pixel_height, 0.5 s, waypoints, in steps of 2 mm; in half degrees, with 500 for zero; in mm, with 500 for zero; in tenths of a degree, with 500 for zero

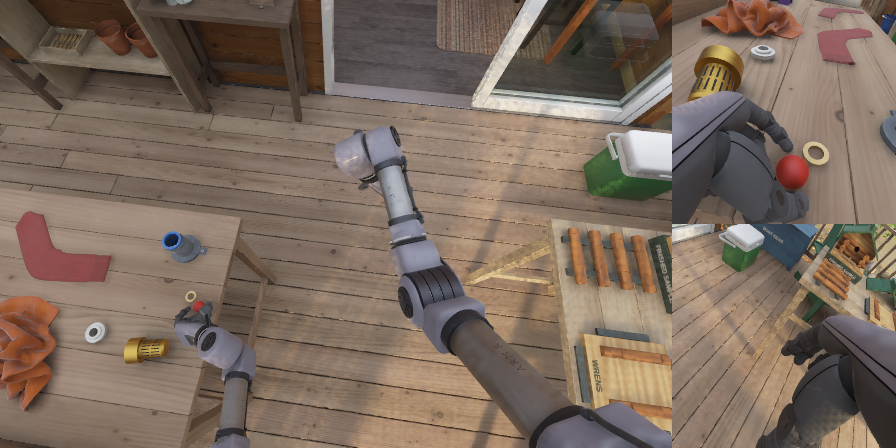R 131 744 390, -7 99 9, 99 8 -9, 96, tips 15 -12 123, 26 105 124, 5 106 125, -16 106 122, -40 102 103. L -396 897 87, -14 76 64, 94 -10 33, 28, tips 15 -17 124, 23 -76 126, 5 -44 74, -11 -40 66, -27 -38 59. Base. Camera 1717, 0 93 36, 100 0 0

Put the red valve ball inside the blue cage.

R382189487 L197308410500500500475t500492499i500509499m500500500r500500499l500500500 B500500500
